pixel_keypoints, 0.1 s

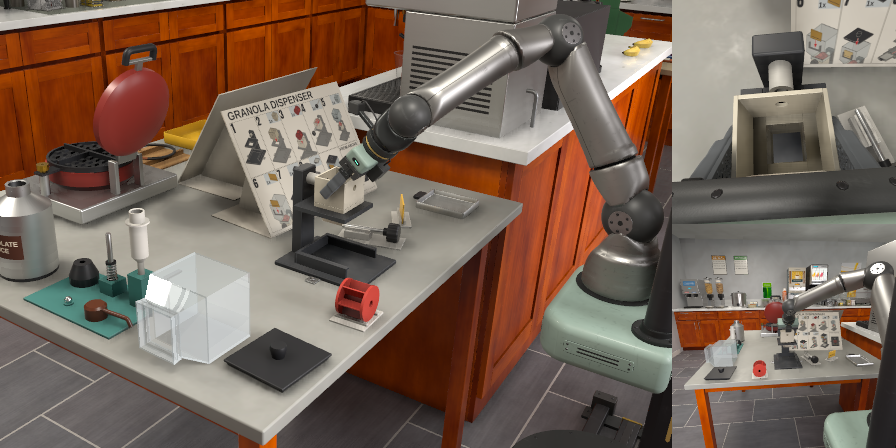R 6 -77 1487, -58 54 61, 53 -32 78, 79. Base. Camera 709, 4 -91 -41

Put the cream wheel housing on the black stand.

R538391502490453504513434499 B500500500
